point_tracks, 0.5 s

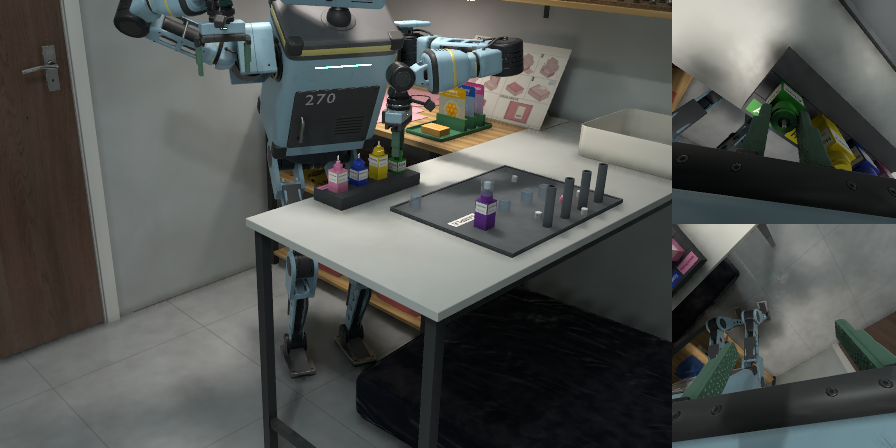R -288 -399 1931, 0 92 39, -95 13 -29, 110. L 173 -206 2095, 0 92 39, -35 37 -86, 29. Base. Camera 736, 0 -92 -40
0: (220.6, 20.8, 1.884)
1: (248.1, 66.8, 1.950)
2: (198.2, 70.1, 1.912)
10: (398.1, 107.6, 2.048)
11: (394.2, 152.1, 2.074)
12: (399.1, 147.2, 2.116)
base: (0.000, 0.000, 0.000)

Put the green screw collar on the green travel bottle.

0: (220.7, 20.8, 1.884)
1: (248.2, 66.9, 1.950)
2: (198.3, 70.1, 1.912)
10: (398.3, 108.3, 2.048)
11: (389.1, 150.3, 2.094)
12: (404.3, 150.1, 2.096)
